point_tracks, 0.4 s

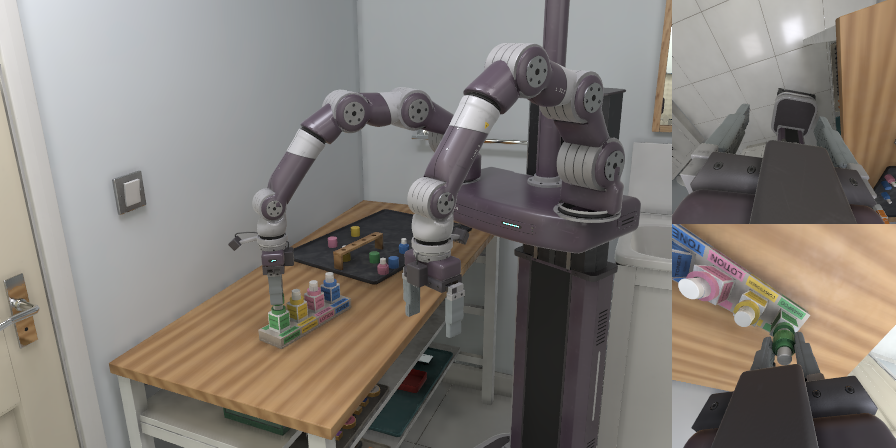R -139 168 1472, 4 95 32, 6 32 -95, 31. L 173 169 1120, 5 94 32, -58 -24 78, 94. Base. Camera 742, -5 -94 -32
0: (271.9, 246.9, 1.434)
1: (276.1, 290.0, 1.496)
2: (275.4, 299.2, 1.448)
10: (431.2, 255.0, 1.082)
11: (410.1, 306.3, 1.165)
12: (454.5, 328.8, 1.076)
base: (0.000, 0.000, 0.000)

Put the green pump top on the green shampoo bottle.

0: (271.9, 248.3, 1.434)
1: (277.5, 292.1, 1.492)
2: (274.1, 299.7, 1.454)
